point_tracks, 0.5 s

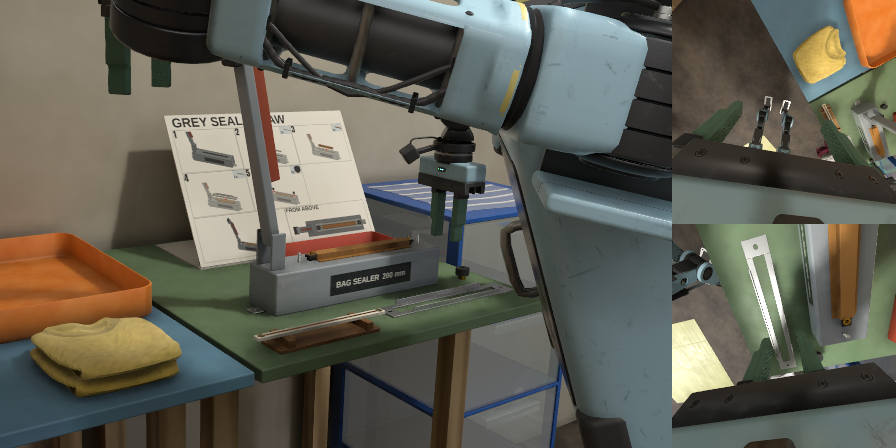R 186 12 1400, -6 97 22, -61 -21 77, 34. L -203 -152 871, -4 97 23, 13 -22 97, 110. Base. Camera 441, 4 -97 -23
0: (451.8, 159.7, 1.373)
1: (457.1, 233.8, 1.379)
2: (434.2, 226.7, 1.421)
10: (139.8, -41.7, 0.844)
11: (161.7, 75.0, 0.934)
12: (116.8, 81.6, 0.808)
base: (0.000, 0.000, 0.000)

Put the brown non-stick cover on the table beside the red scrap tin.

0: (395.8, 149.6, 1.406)
1: (401.4, 222.1, 1.412)
2: (380.6, 215.6, 1.454)
10: (139.2, -41.5, 0.844)
11: (161.2, 75.1, 0.935)
12: (116.2, 81.7, 0.809)
